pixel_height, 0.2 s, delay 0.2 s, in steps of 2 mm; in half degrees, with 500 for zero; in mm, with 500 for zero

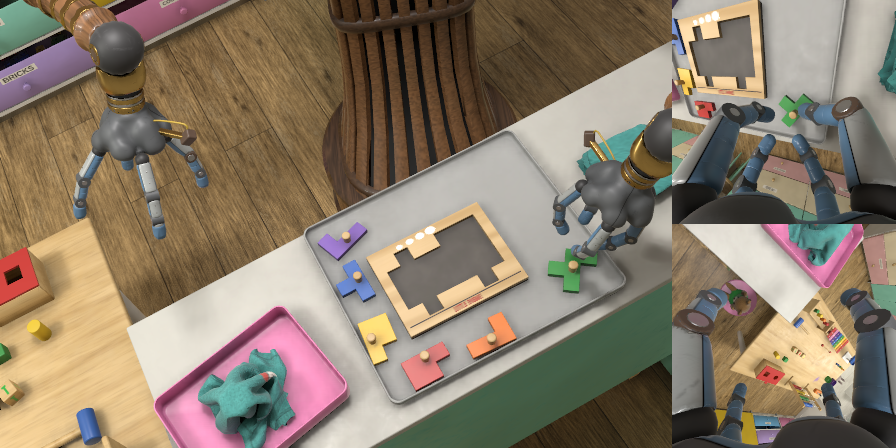R -527 1105 722, -16 91 -37, -86 -32 -40, 195, tips 0 -110 179, 109 0 179, 0 109 179, -109 0 179. L 243 1276 666, -38 92 -7, 32 20 93, 53, tips 0 41 179, 32 0 180, 0 -32 180, -32 0 180. Camera 2202, -14 86 49, 99 16 0

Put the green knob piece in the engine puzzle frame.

R142193548t500500500i500500500m500500500 L581246450489525502476t500489497i487500495m500513495r513500495
